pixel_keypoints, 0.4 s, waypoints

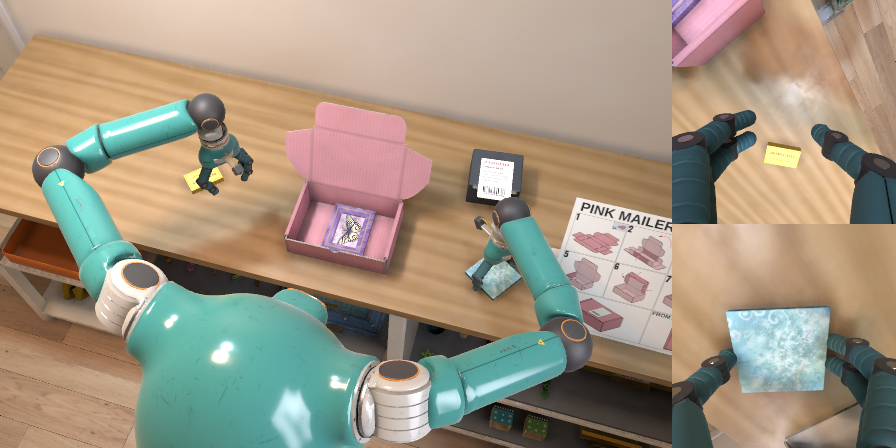R 357 107 1626, 4 53 84, 78 -54 30, 85, tips 0 -54 146, 12 47 146, -12 47 146. L -239 -95 1599, 5 52 85, -80 54 -28, 53, tips 0 35 145, 12 -35 147, -12 -35 147. Base. Camera 1459, -4 -54 -84

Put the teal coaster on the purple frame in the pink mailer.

R668517482644576484673543482t500519499i500484499m500484499 L382385500377448500406421501t500500500i500500500m500500500 B500500500
